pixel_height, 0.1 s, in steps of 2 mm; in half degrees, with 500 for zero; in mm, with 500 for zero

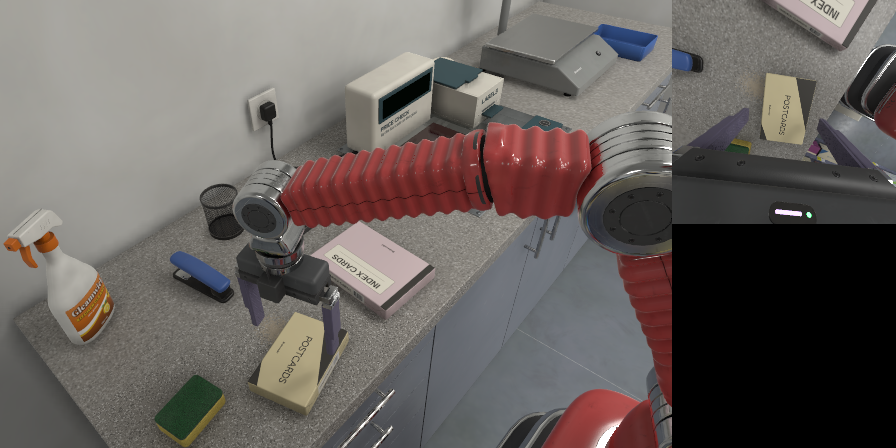R -103 673 505, 0 100 0, 90 0 -44, 128. Camera 1677, -3 66 75, 100 5 0

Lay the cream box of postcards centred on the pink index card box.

R296334497
